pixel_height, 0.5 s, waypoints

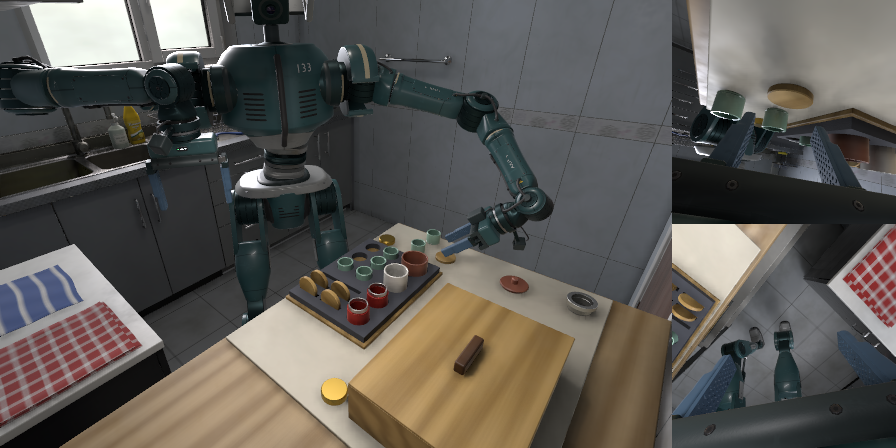R -277 288 636, 0 100 0, -98 0 -22, 110. L 268 482 760, -71 64 29, -38 -1 -93, 61. Base. Camera 534, -1 48 88, 100 3 0

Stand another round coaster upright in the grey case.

R195198245 L447253025501500499500 B500500500
